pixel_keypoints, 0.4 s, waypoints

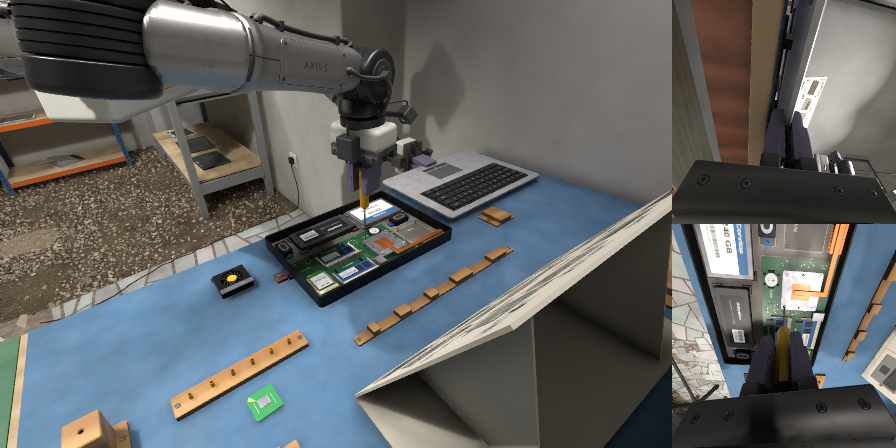R 48 -70 606, 7 84 54, 75 32 -59, 16. L 244 -154 942, 55 42 -72, -6 -84 -54, 5. Base. Camera 406, -7 -84 -54

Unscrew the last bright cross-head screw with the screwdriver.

R524335502521442482532439523 L560393500591407502590416498 B500500500
